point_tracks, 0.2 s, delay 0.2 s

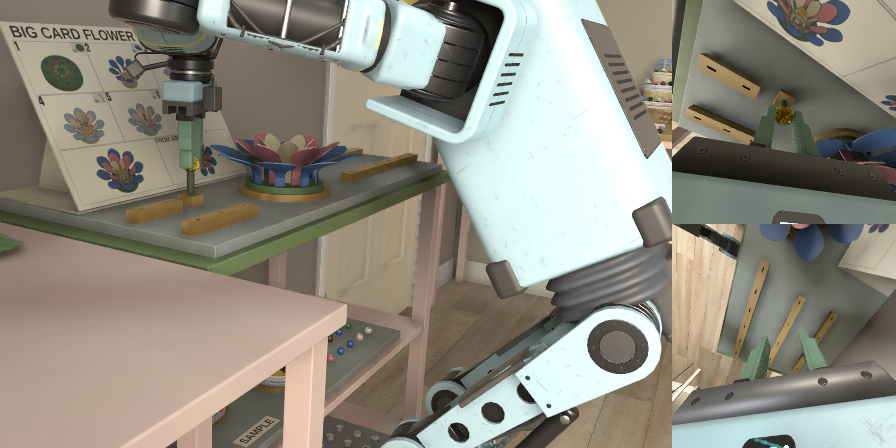R -10 -345 1446, -5 97 25, -98 -1 -18, 40. L -226 -101 1128, -5 97 25, 17 -24 96, 23. Base. Camera 1085, 5 -97 -25
0: (332.9, -13.4, 1.416)
1: (344.7, 50.4, 1.451)
2: (314.8, 48.9, 1.440)
10: (190.0, 79.6, 1.098)
11: (194.8, 156.0, 1.149)
12: (184.7, 160.2, 1.107)
base: (0.000, 0.000, 0.000)

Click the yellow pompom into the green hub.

10: (189.8, 64.0, 1.092)
11: (194.1, 141.7, 1.140)
12: (185.3, 144.9, 1.104)
